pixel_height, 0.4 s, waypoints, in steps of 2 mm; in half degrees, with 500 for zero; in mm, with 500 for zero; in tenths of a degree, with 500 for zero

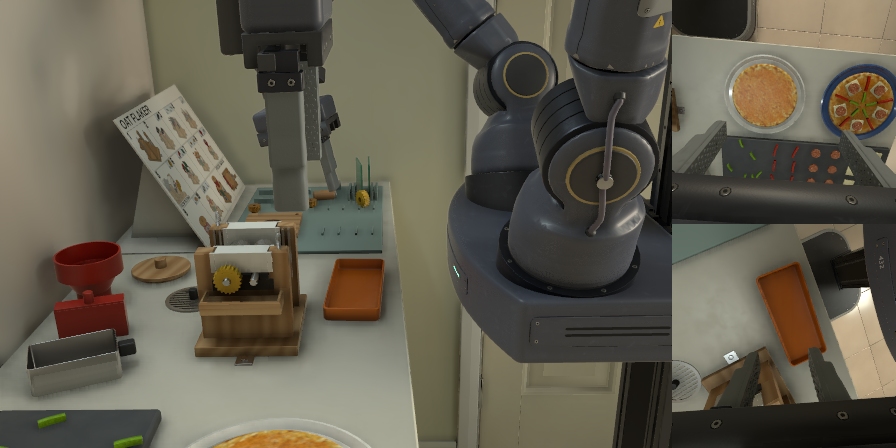R -42 289 962, 23 97 -1, 90 -21 -37, 47. L -29 124 460, 0 100 0, -5 0 -100, 110. Base. Camera 1304, -1 34 94, 100 4 0

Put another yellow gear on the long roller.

R341168499506530510500 L299164590500500500500 B500500500
